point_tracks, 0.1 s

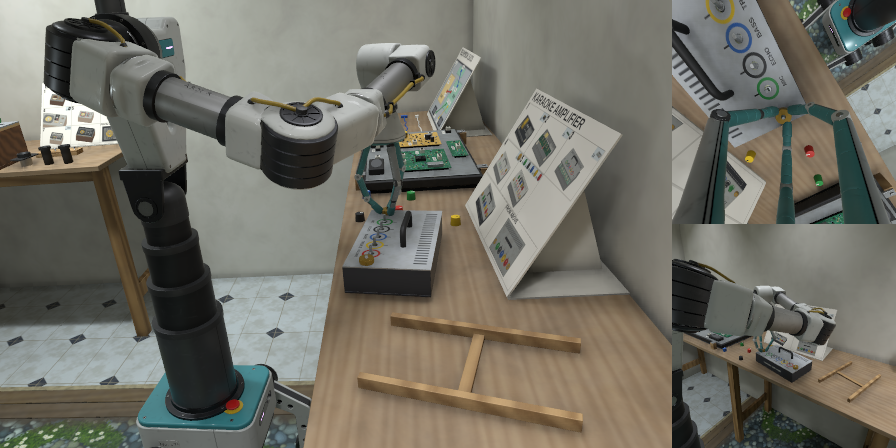R 108 -32 1102, 9 92 38, -30 -34 89, 17, tips 0 -15 198, 13 5 198, -9 11 198. Base. Camera 471, -9 -92 -38
0: (383.7, 151.9, 1.056)
1: (390.0, 210.3, 1.086)
2: (383.2, 204.8, 1.119)
3: (0.000, -0.015, 0.198)
4: (0.013, 0.005, 0.198)
5: (-0.009, 0.011, 0.198)
base: (0.000, 0.000, 0.000)

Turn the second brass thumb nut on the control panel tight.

0: (383.5, 152.0, 1.056)
1: (391.7, 213.4, 1.070)
2: (381.3, 202.1, 1.134)
3: (0.001, 0.020, 0.182)
4: (-0.035, -0.008, 0.173)
5: (0.022, -0.034, 0.170)
